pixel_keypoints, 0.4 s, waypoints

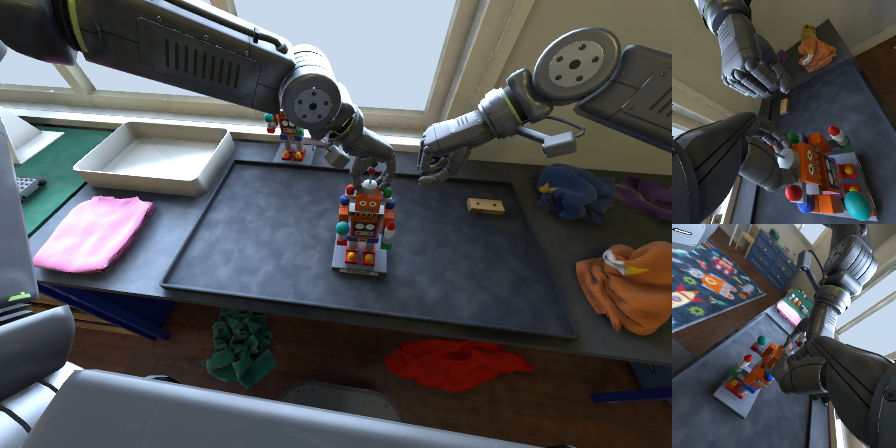R 152 -70 416, -9 60 79, -99 -14 0, 0, tips 29 55 86, 17 35 53, 4 34 53, -8 31 50, -18 32 46. L 60 -68 448, -1 61 79, -93 28 -23, 26, tips 13 -21 104, 20 -60 105, 5 -60 105, -8 -36 47, -18 -35 43. Base. Camera 555, 0 -61 -79

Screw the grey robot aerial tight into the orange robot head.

R627333498598438499585435499t500500500i500500500m501500500r500500500l500499501 L541346492531456469534427515t500501500i500500500m500500500r500500504l501502504 B500500500
